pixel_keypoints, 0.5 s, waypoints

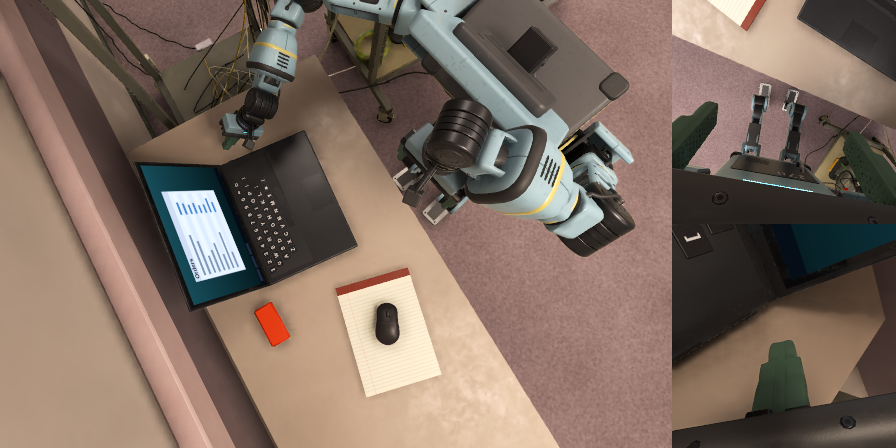R -328 -237 1229, -62 40 67, -72 3 -69, 0. L 163 -84 749, 0 17 99, -65 -75 13, 110. Camera 1225, 0 -17 -98

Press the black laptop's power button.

R409352519395386517389385518 L604398500
